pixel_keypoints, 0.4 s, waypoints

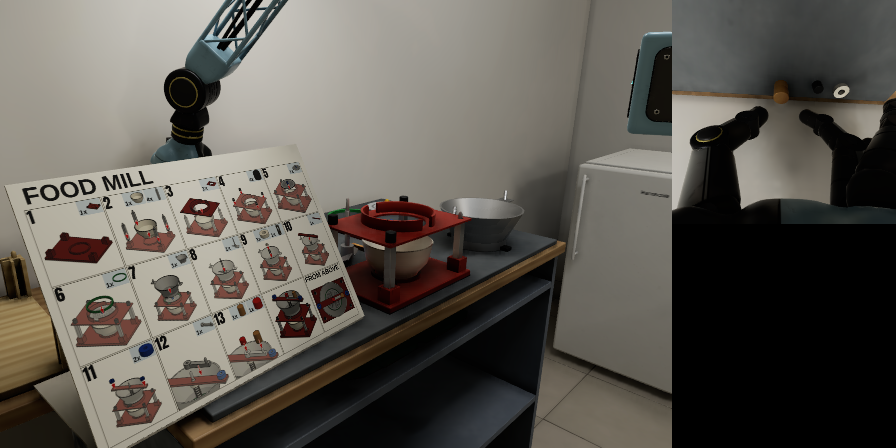R -336 -17 1066, -25 85 46, -70 17 -70, 42, tips 0 -34 176, 30 125 157, 0 31 178, -30 122 159. Base. Camera 393, 0 -96 -29

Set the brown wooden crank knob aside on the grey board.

R352454519359522520331531517t500500500i500500500m500500500r500503497 B500500500
